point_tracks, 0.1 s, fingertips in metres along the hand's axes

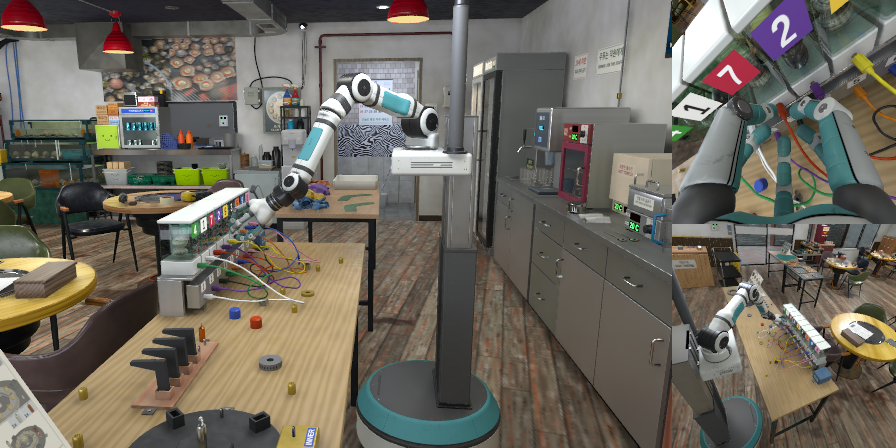R -333 22 1748, -79 58 19, 60 79 11, 34, tips 0 -25 147, 24 -8 146, 15 20 146, -15 20 146, -24 -8 147. Base. Camera 1418, -1 -98 -21
0: (263.4, 208.8, 1.724)
1: (231.0, 223.3, 1.744)
2: (241.0, 235.9, 1.751)
3 thumb: (0.000, -0.025, 0.147)
4 index: (0.024, -0.008, 0.146)
5 middle: (0.015, 0.020, 0.146)
6 ring: (-0.015, 0.020, 0.146)
7 little: (-0.024, -0.008, 0.147)
base: (0.000, 0.000, 0.000)

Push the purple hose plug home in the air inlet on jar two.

0: (261.5, 206.7, 1.764)
1: (229.9, 221.1, 1.784)
2: (239.5, 233.2, 1.790)
3 thumb: (0.000, -0.024, 0.147)
5 middle: (0.015, 0.019, 0.147)
6 ring: (-0.014, 0.020, 0.145)
7 little: (-0.024, -0.007, 0.147)
